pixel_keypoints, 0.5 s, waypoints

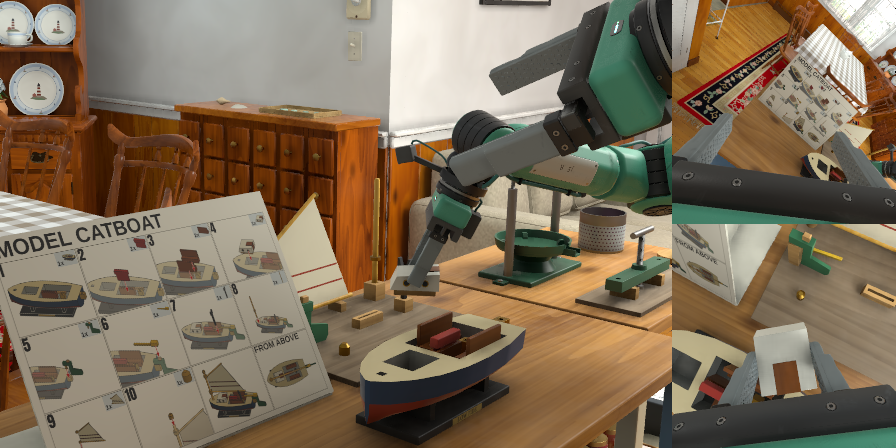R 116 67 1364, -43 87 24, 8 -23 97, 55. L 110 -74 669, -75 29 59, 34 -60 73, 110. Camera 527, 2 -97 -23

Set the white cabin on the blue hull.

R609461443587594427561575418 L815240500673275500632419500
